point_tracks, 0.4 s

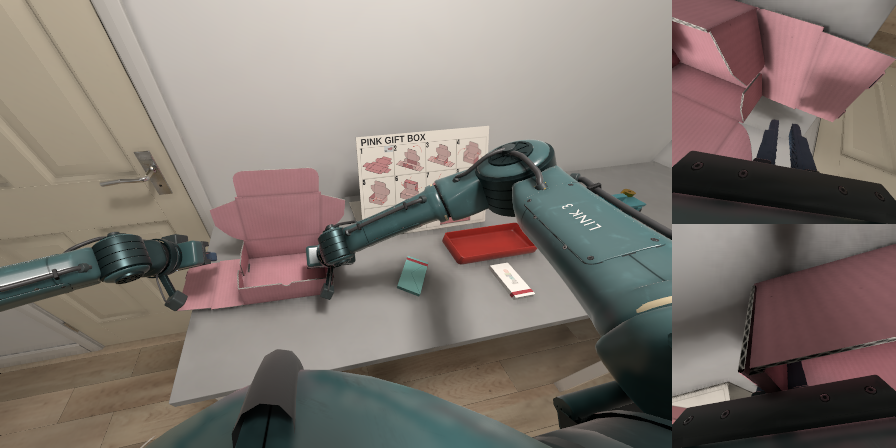R -27 103 669, -14 29 95, -98 7 -16, 9. L -306 81 580, 10 14 99, -97 22 7, 16. Base. Head -11 43. Camera 555, 0 -73 -68
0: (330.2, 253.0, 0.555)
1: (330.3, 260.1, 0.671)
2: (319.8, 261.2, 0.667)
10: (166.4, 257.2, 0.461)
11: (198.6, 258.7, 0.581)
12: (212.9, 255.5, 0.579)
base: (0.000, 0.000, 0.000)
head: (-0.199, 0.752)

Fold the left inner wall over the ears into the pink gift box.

0: (333.8, 253.9, 0.559)
1: (328.9, 260.7, 0.673)
2: (321.7, 261.1, 0.669)
10: (125.1, 252.4, 0.465)
11: (174.2, 267.8, 0.574)
12: (186.5, 262.9, 0.567)
